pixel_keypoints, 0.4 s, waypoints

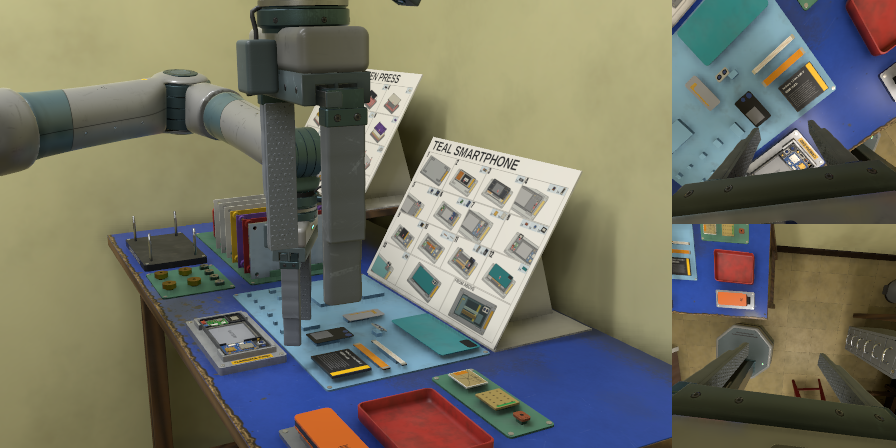R -20 24 573, 2 97 25, 35 23 -91, 128. L -57 150 1152, 1 97 26, -11 26 -96, 88. Base. Camera 1285, -2 -97 -25

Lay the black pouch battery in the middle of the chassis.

R470305499445512499509593499 L497561454512702456484661453 B500500500
